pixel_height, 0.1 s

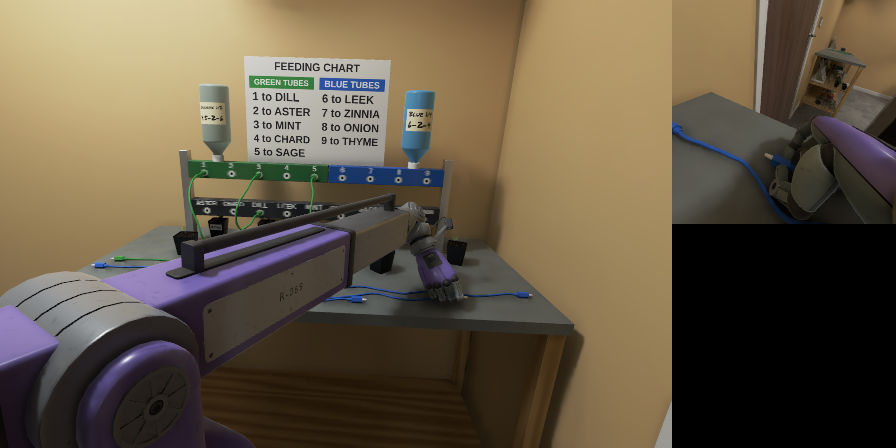R 299 403 752, 44 90 2, 6 0 -100, 0, tips 18 35 105, 19 56 103, 7 31 73, -8 28 69, -16 29 61. Base. Camera 402, 1 28 96, 100 -3 0

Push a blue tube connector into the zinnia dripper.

R456290023498500500500t502520486i504482486m500500500r500500497l501501503 B500500500
